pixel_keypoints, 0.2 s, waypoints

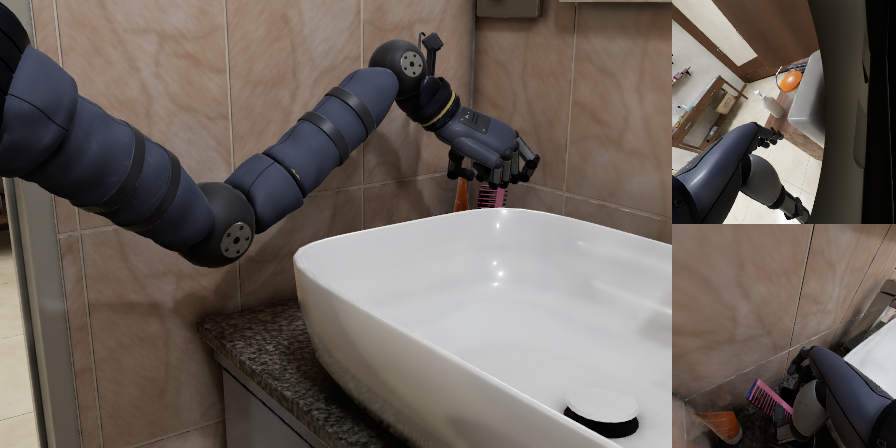R 215 -57 1095, 19 71 68, 94 8 -34, 30, tips 16 16 107, 16 78 108, 6 43 72, -10 41 63, -22 39 57. L -301 -228 1150, 1 96 28, -22 27 -94, 96, tips 15 12 123, 21 -106 124, 4 -106 125, -13 -107 122, -28 -104 102. Camera 402, -1 -96 -28

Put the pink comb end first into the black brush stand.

R644329492628432494672431493t499492510i499507510m500500502r500500501l501500502 L285140500
